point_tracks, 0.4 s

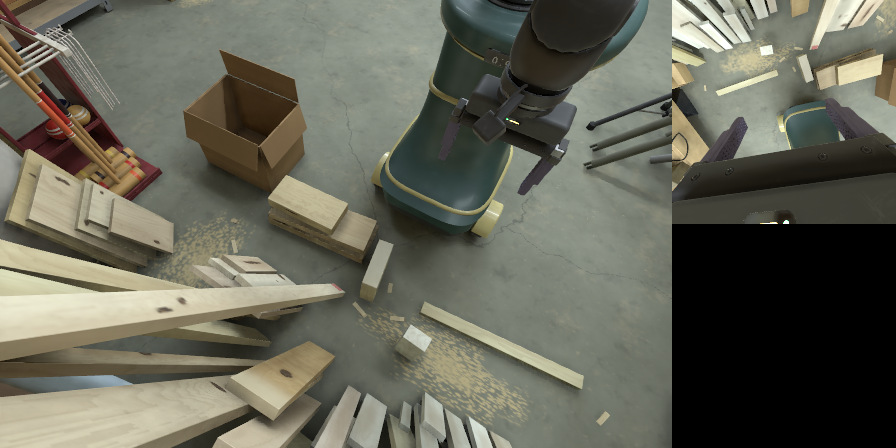R 215 -82 494, 0 50 87, -85 -46 26, 110. Camera 1112, 0 -50 -87
0: (523.9, 98.4, 0.390)
1: (528.6, 185.6, 0.477)
2: (442.1, 148.0, 0.511)

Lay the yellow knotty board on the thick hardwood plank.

0: (510.2, 121.6, 0.420)
1: (516.9, 199.6, 0.507)
2: (436.0, 163.2, 0.541)
